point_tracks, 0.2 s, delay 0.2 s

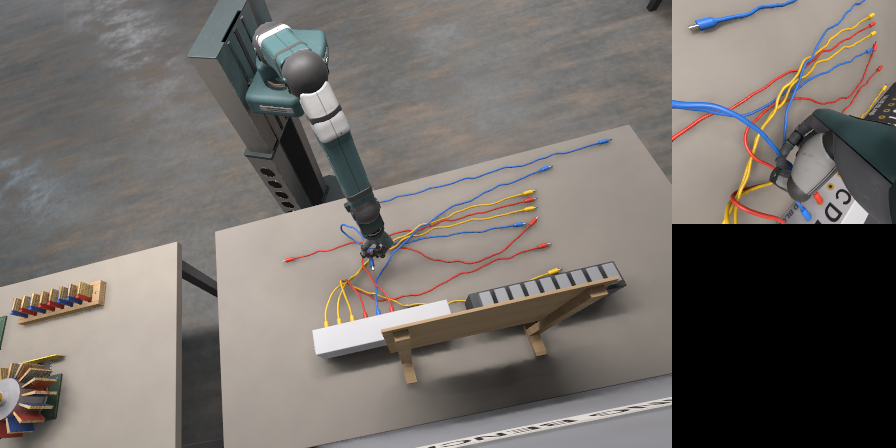R 106 106 1166, -32 74 60, 89 1 46, 0, tips 18 36 107, 19 51 108, 7 45 62. Base. Camera 2004, -18 -42 -89
0: (385.0, 229.0, 1.094)
1: (366.7, 257.6, 1.161)
2: (372.2, 257.4, 1.170)
3: (0.018, 0.036, 0.107)
4: (0.019, 0.051, 0.108)
5: (0.007, 0.045, 0.062)
base: (0.000, 0.000, 0.000)

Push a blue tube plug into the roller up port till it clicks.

0: (386.1, 229.2, 1.093)
1: (367.9, 258.0, 1.159)
2: (373.4, 257.8, 1.169)
3: (0.019, 0.046, 0.102)
4: (0.021, 0.042, 0.103)
5: (0.006, 0.045, 0.062)
